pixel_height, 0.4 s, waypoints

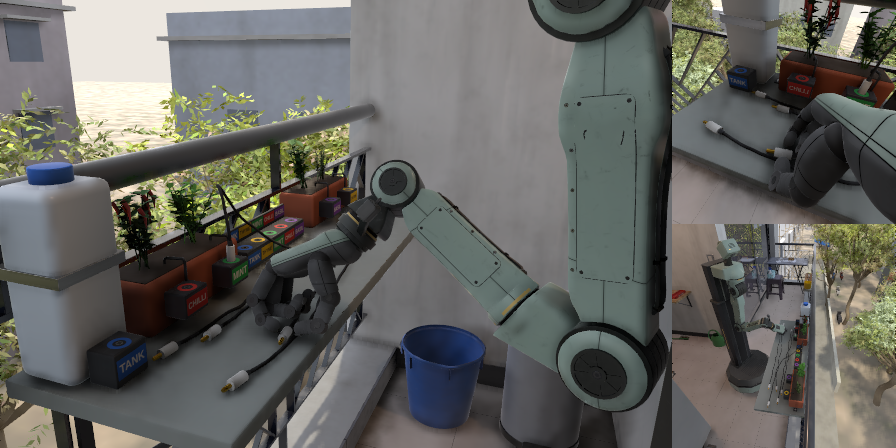R -67 366 682, -16 88 -45, -94 0 34, 9, tips 22 37 129, 23 77 131, 8 52 90, -13 49 79. Base. Camera 371, 0 28 96, 100 0 0

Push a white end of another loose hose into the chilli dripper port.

R281320029511500494509t500492500i499507500m499500500r500500500
